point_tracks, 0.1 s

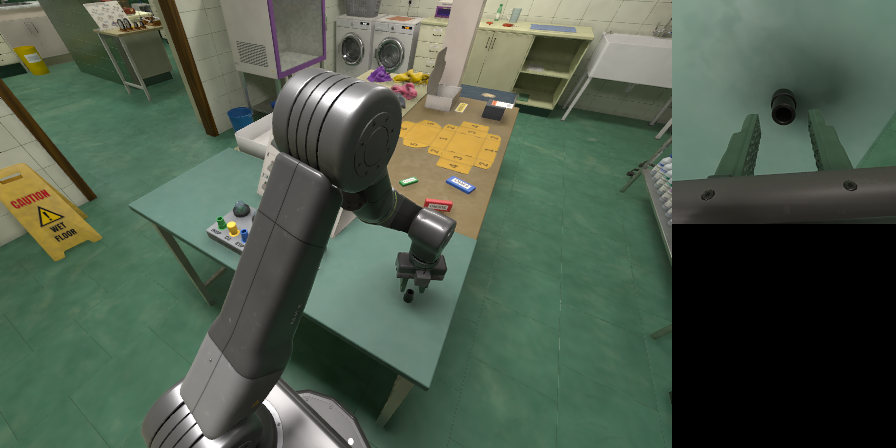R 205 170 722, 0 70 71, 100 5 -6, 40. Base. Head -52 45. Camera 696, 0 -71 -71
0: (421.0, 259.2, 0.637)
1: (399.9, 285.5, 0.724)
2: (422.3, 286.9, 0.721)
base: (0.000, 0.000, 0.000)
head: (-0.908, 0.787)

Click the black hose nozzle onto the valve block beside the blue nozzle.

0: (420.7, 260.3, 0.640)
1: (399.6, 286.3, 0.727)
2: (421.9, 287.7, 0.724)
